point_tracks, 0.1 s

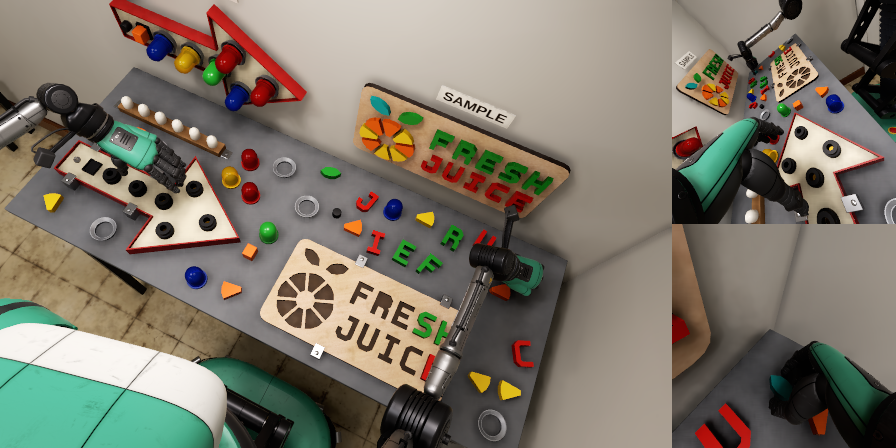R 414 101 1020, 7 9 99, 95 31 -10, 24, tips 15 20 124, 15 73 126, 6 44 74, -10 40 66, -21 40 59. L -385 -93 906, -5 40 92, -96 -27 6, 96, tips 15 12 123, 21 -106 124, 4 -106 125, -13 -107 122, -28 -104 102. Base. Camera 960, 7 -41 -91
0: (532.0, 267.3, 0.901)
1: (503.5, 263.6, 1.022)
2: (522.1, 269.6, 1.018)
3: (0.015, 0.020, 0.124)
4: (0.015, 0.073, 0.126)
5: (0.006, 0.044, 0.074)
6: (-0.010, 0.040, 0.066)
7: (-0.021, 0.040, 0.059)
10: (126.6, 145.4, 0.796)
11: (122.8, 170.6, 0.910)
12: (175.2, 185.4, 0.902)
13: (0.015, 0.012, 0.123)
14: (0.021, -0.106, 0.124)
15: (0.004, -0.106, 0.125)
16: (-0.013, -0.107, 0.122)
17: (-0.028, -0.104, 0.102)
base: (0.000, 0.000, 0.000)

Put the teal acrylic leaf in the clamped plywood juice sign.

0: (532.0, 267.1, 0.900)
1: (504.3, 263.7, 1.022)
2: (521.3, 269.2, 1.018)
3: (0.014, 0.020, 0.124)
4: (0.014, 0.073, 0.126)
5: (0.006, 0.044, 0.075)
6: (-0.010, 0.039, 0.066)
7: (-0.021, 0.038, 0.059)
10: (126.6, 145.3, 0.796)
11: (122.7, 170.5, 0.910)
12: (175.2, 185.4, 0.902)
